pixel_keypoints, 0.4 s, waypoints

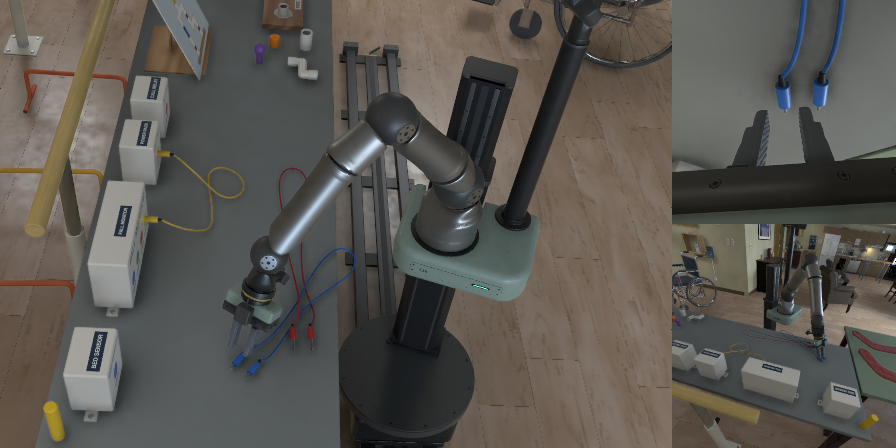R -200 255 1771, -30 87 39, 86 43 -29, 27. Base. Camera 1523, 10 -68 -72

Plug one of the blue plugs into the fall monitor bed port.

R415625505395683511414699511 B500500500
